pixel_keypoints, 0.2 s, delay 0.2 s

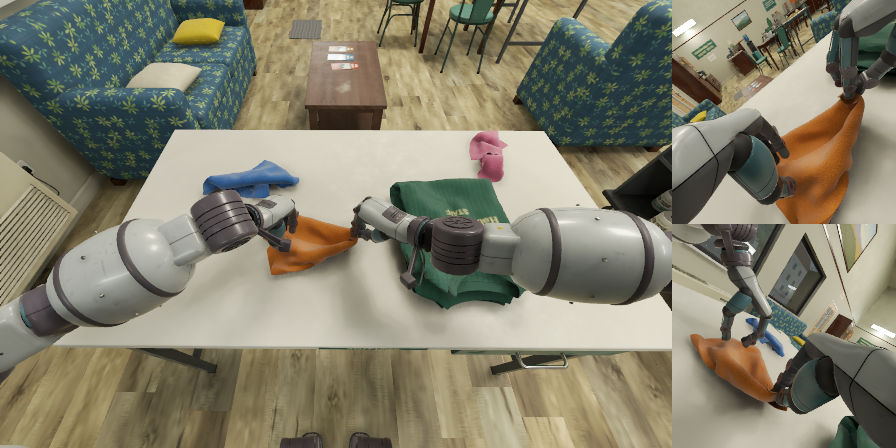R 61 16 665, -28 27 92, -61 -79 5, 0, tips 20 49 154, 31 63 155, 6 62 153. L -129 31 679, 1 56 83, -25 81 -54, 32, tips 21 -32 153, 30 -84 154, 6 -84 155. Base. Head 0 55. Camera 1424, 0 -57 -82

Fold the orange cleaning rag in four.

R544487500t503518494i498486494m500496498 L440482524445537518453508523t500499500i500500500m500500500 B500500500 E500499
